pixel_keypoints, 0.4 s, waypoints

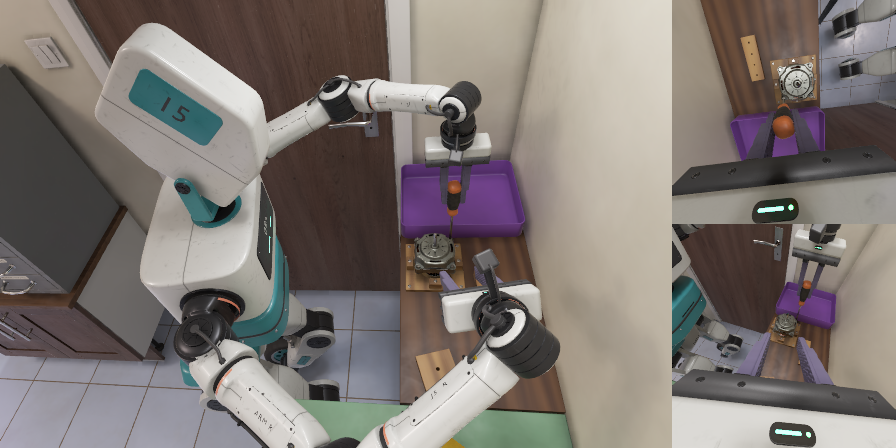R 222 93 737, 3 -17 99, 99 -16 -6, 50. L 275 -63 982, 16 64 75, -98 4 18, 30. Base. Camera 970, -15 -64 -75

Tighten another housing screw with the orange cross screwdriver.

R646614500605582500644573500 L619403501613457503619463499 B500500500
